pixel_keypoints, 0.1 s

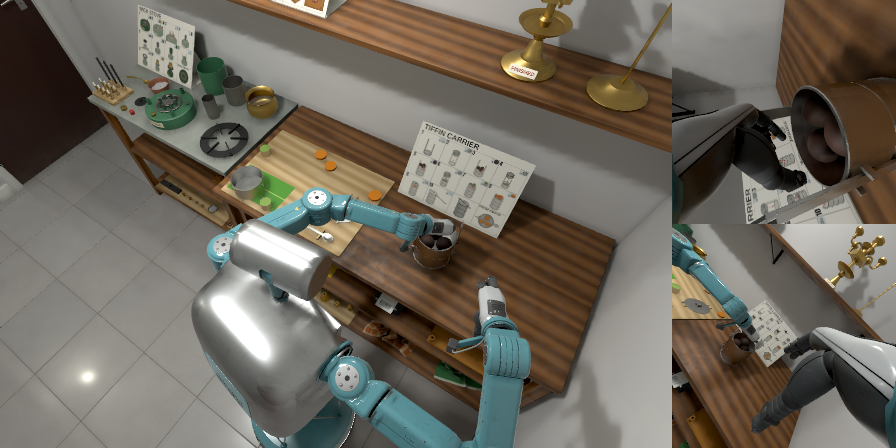R 327 194 911, 12 33 94, 23 -93 30, 96, tips 15 -12 123, 21 106 124, 4 106 125. L 351 -5 1355, 20 -23 95, -97 -16 16, 37, tips 15 -11 124, 15 -83 126, 6 -44 74. Base. Camera 1296, -5 -56 -83

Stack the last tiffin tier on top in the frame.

L605504488595489488609493489t500500500i501499500m500500500 B500500500
